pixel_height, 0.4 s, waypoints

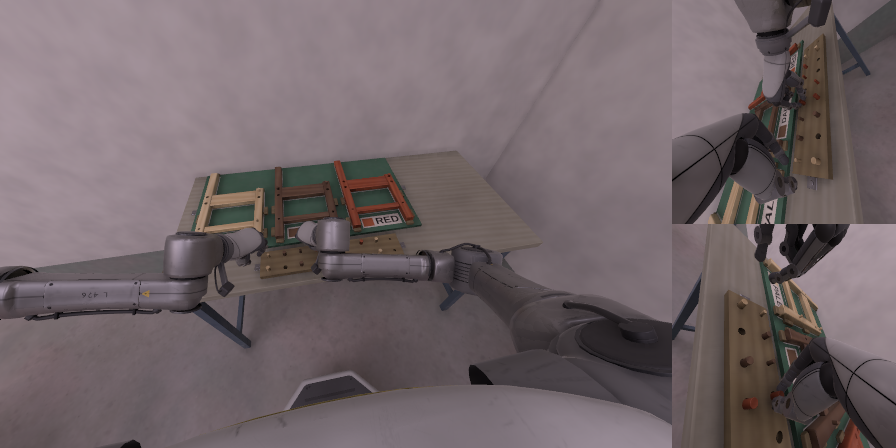R -67 613 418, 18 95 26, -83 0 56, 1, tips 16 37 134, 18 60 136, 7 48 71, -11 45 63. L -234 552 339, -24 95 21, -66 0 -75, 10, tips 15 -32 135, 17 -69 136, 7 -47 80, -10 -43 71. Base. Camera 638, 0 77 64, 100 0 0

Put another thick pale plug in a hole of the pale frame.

R316235067500500500499t501508497i500492497m500501497r500500498 L259255086500500500499t500500499i499499501m500500500r500500500 B500501499
